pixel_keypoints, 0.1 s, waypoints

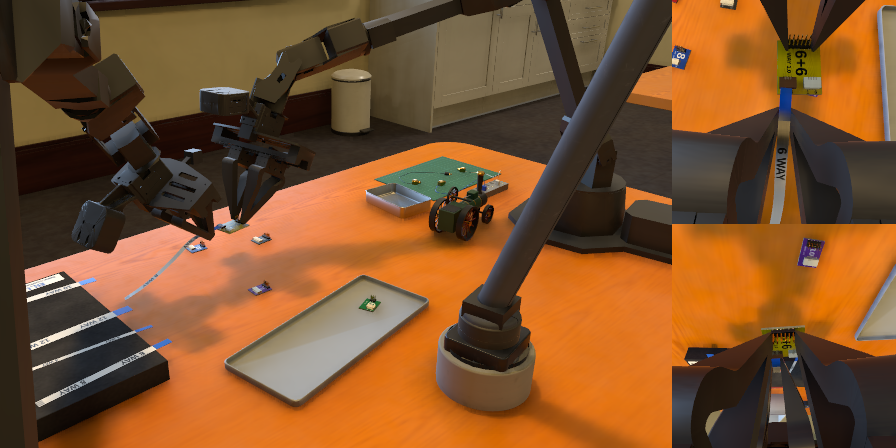R -125 -16 852, -32 95 -2, 79 26 -56, 15. L -166 12 823, 35 62 71, 76 25 -60, 6. Camera 1182, 1 -91 -41

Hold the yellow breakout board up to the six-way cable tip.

R433350502395476500412484503 L316415501374515503363509499
